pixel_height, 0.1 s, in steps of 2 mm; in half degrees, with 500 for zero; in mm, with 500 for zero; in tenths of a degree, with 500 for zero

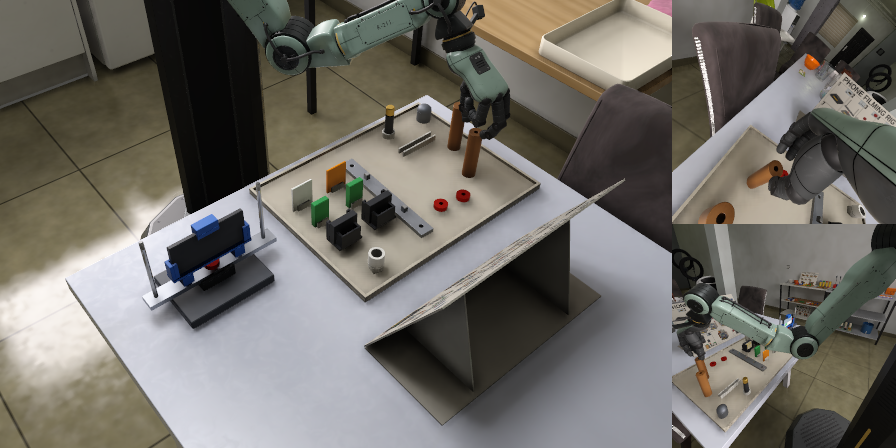R 298 870 1152, -2 100 2, 63 3 -78, 38, tips 19 27 149, 31 85 150, 8 85 150, -14 48 80. Base. Camera 1778, 0 71 70, 100 -1 0

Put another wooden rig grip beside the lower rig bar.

R476128446501500499501t500500500i501500500m500500500r500500501 B500500500
